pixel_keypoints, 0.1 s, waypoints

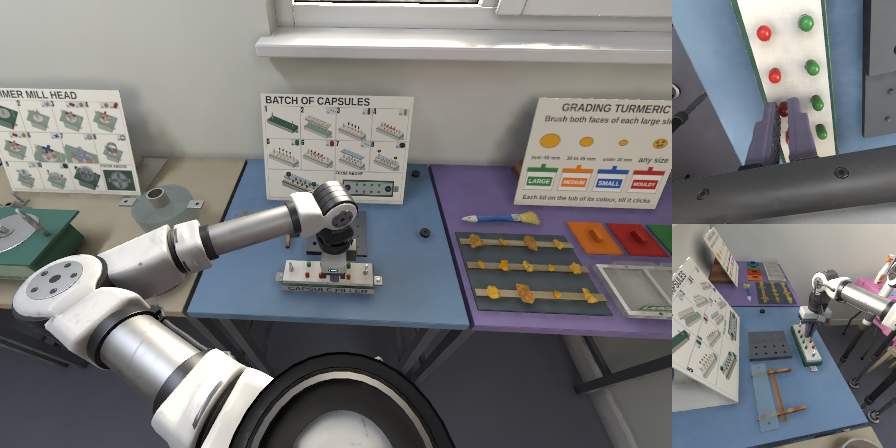R -3 114 643, 0 65 76, 4 -76 65, 9. Base. Camera 614, 0 -65 -76

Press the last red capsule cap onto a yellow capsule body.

R497526503497583498498563505
